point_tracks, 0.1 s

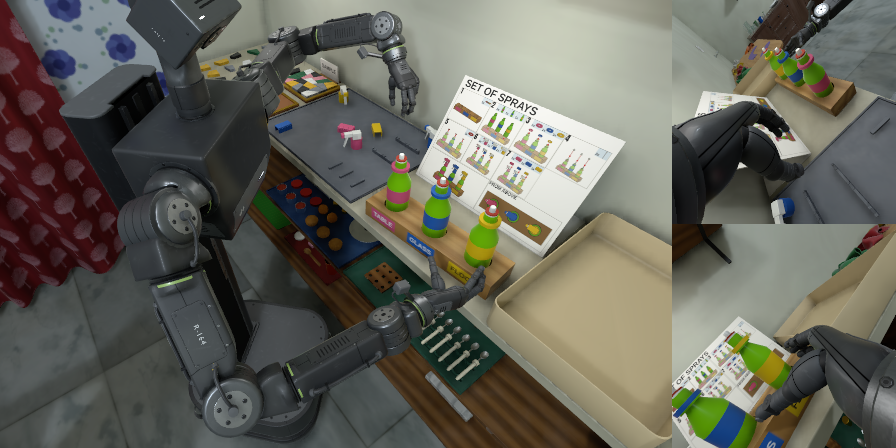R 245 86 806, 32 -69 65, 95 20 -25, 81, tips 13 -10 103, 18 89 104, 3 90 105, -11 90 102, -24 88 86. L 172 -320 1072, 4 71 71, -47 -61 64, 48, tips 12 -10 104, 20 -70 106, 5 -71 105, -8 -34 56, -18 -33 50. Base. Camera 1569, -4 -70 -71
0: (446.6, 314.0, 0.728)
1: (429.9, 259.4, 0.819)
2: (480.1, 270.7, 0.793)
3: (0.013, -0.010, 0.103)
4: (0.018, 0.089, 0.104)
5: (0.003, 0.090, 0.105)
6: (-0.011, 0.090, 0.102)
7: (-0.024, 0.088, 0.086)
10: (401.5, 61.8, 0.987)
11: (391.1, 100.6, 1.094)
12: (405.3, 111.0, 1.050)
13: (0.012, -0.010, 0.104)
14: (0.020, -0.070, 0.106)
15: (0.005, -0.071, 0.105)
16: (-0.008, -0.034, 0.056)
17: (-0.018, -0.033, 0.050)
base: (0.000, 0.000, 0.000)

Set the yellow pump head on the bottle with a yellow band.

0: (465.0, 306.3, 0.739)
1: (450.7, 253.5, 0.830)
2: (500.6, 266.9, 0.800)
10: (391.4, 58.1, 1.041)
11: (380.6, 95.8, 1.146)
12: (397.5, 104.3, 1.107)
13: (0.012, -0.009, 0.104)
14: (0.020, -0.069, 0.106)
17: (-0.018, -0.034, 0.050)
